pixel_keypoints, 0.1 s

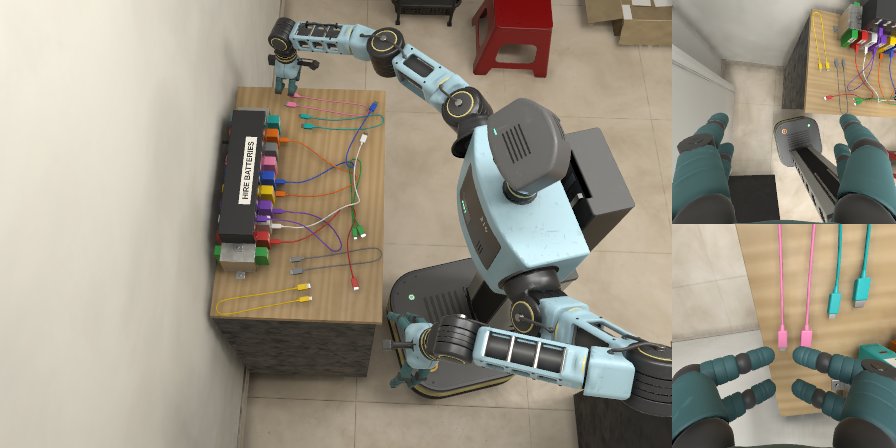R -135 -408 1901, 1 41 91, -18 90 -40, 15, tips 19 -16 109, 19 15 109, -19 15 109, -19 -16 109. L 131 250 1287, -32 25 91, -1 -97 26, 112, tips 19 66 131, 19 -66 131, -19 -66 131, -19 66 131. Base. Camera 2435, -1 -40 -92

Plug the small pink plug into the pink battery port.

R450253502455283503451300502t500500500i500500500m500500500r500500500 L592678500563636500566736500
